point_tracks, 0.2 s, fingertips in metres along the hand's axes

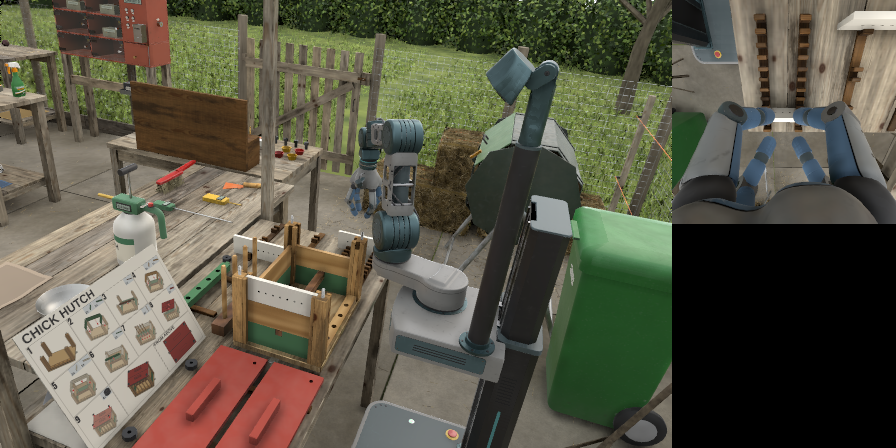R 95 -48 1761, -7 89 44, -43 -43 79, 41, tips 0 -30 158, 30 0 158, 0 30 158, -29 0 158. Base. Camera 950, 8 -89 -45
0: (365.5, 177.2, 1.708)
1: (366.2, 212.8, 1.737)
2: (358.0, 205.8, 1.785)
3 thumb: (0.000, -0.030, 0.158)
4 index: (0.030, 0.000, 0.158)
5 middle: (0.000, 0.030, 0.158)
6 ring: (-0.029, 0.000, 0.158)
base: (0.000, 0.000, 0.000)

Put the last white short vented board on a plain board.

0: (370.1, 175.5, 1.754)
1: (370.7, 210.2, 1.784)
2: (362.6, 203.2, 1.832)
